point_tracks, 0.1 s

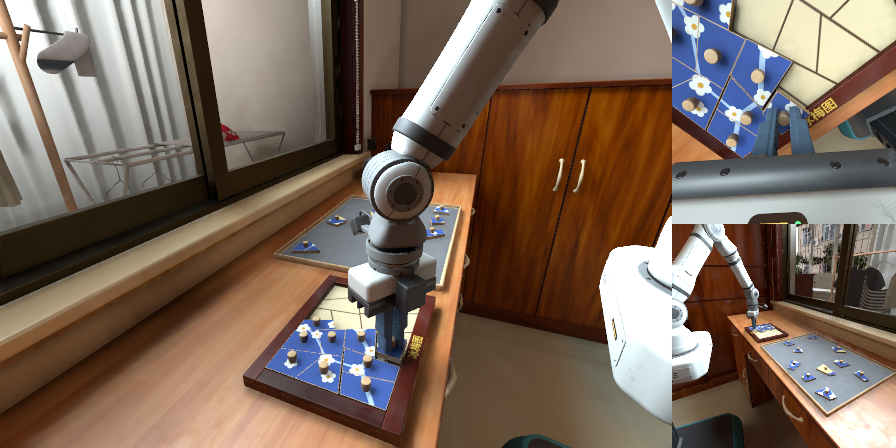R 78 162 452, 4 93 37, 86 -22 45, 11. Camera 369, -3 -93 -37
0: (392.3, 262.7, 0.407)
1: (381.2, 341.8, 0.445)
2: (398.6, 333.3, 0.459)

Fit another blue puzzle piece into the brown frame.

0: (392.2, 264.2, 0.408)
1: (384.2, 341.5, 0.448)
2: (395.5, 336.0, 0.457)
